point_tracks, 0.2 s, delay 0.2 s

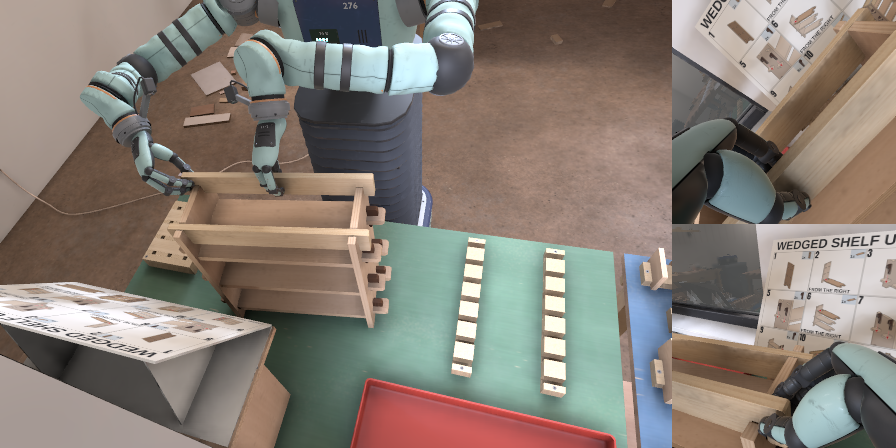R -262 -78 792, 83 41 39, -14 82 -56, 6, tips 13 29 104, 17 47 105, 2 48 105. L -102 -67 769, 20 62 76, 13 -78 61, 7, tips 14 -29 104, 19 -47 106, 4 -49 104. Base. Camera 1692, -15 -57 -81
0: (119.5, 147.3, 0.746)
1: (190.3, 173.6, 0.800)
2: (185.6, 184.6, 0.785)
3: (0.013, 0.029, 0.104)
4: (0.017, 0.047, 0.105)
5: (0.002, 0.048, 0.105)
10: (252.5, 129.8, 0.679)
11: (277.9, 178.5, 0.778)
12: (274.7, 189.7, 0.761)
13: (0.014, -0.029, 0.104)
14: (0.019, -0.047, 0.106)
15: (0.004, -0.049, 0.104)
base: (0.000, 0.000, 0.000)

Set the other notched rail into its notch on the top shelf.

0: (118.6, 147.8, 0.746)
1: (189.7, 173.3, 0.801)
2: (184.3, 186.0, 0.784)
3: (0.013, 0.027, 0.104)
4: (0.017, 0.049, 0.105)
5: (0.002, 0.050, 0.105)
10: (252.5, 131.4, 0.681)
11: (277.4, 180.9, 0.778)
12: (275.0, 189.4, 0.765)
13: (0.014, -0.048, 0.097)
14: (0.017, -0.032, 0.099)
15: (0.004, -0.044, 0.102)
